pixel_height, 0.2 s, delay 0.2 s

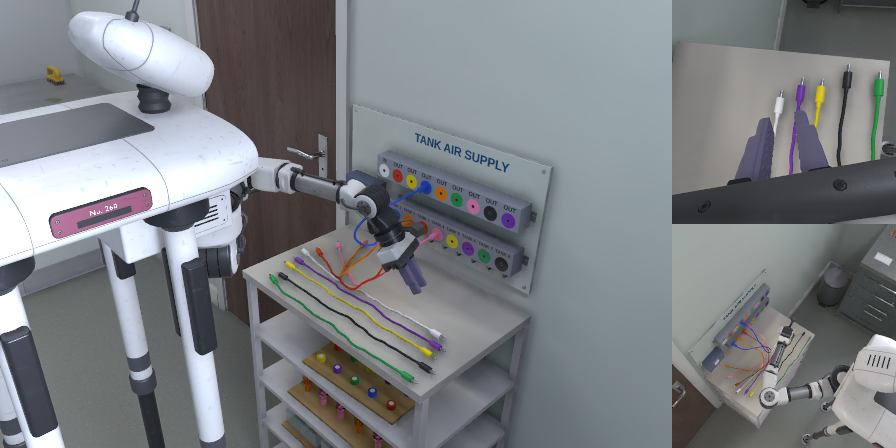R 187 781 1164, 49 84 -25, -46 1 -89, 22. Base. Camera 924, 0 47 88, 100 0 0

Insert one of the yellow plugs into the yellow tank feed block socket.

R424317087501532503500 B500500500
